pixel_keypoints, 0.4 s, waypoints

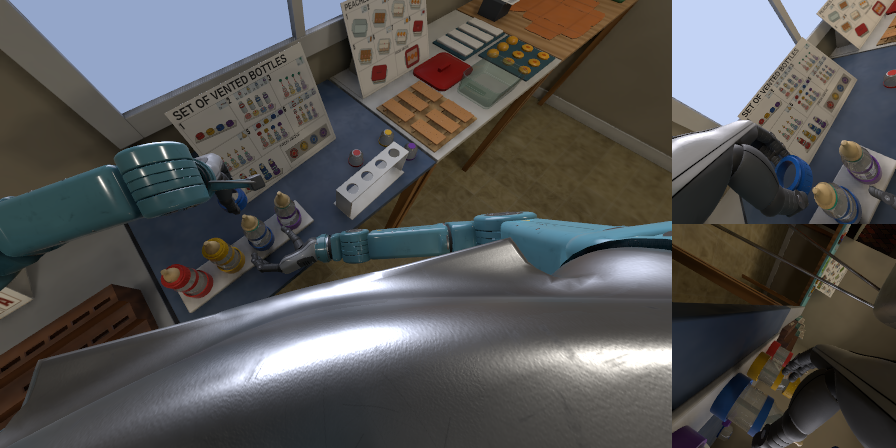R -164 51 587, -76 -42 49, -61 72 -33, 84, tips 15 -2 125, 21 97 125, 4 96 125. L -215 -57 470, 0 42 91, 41 83 -38, 47, tips 16 -14 124, 21 -76 125, 4 -76 126. Base. Camera 646, 0 -42 -91

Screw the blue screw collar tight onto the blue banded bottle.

R460556523442502518416542524t500503500i500495500m500495500 L372418563403485556397457541t502472494i499518496m501510497 B500500500
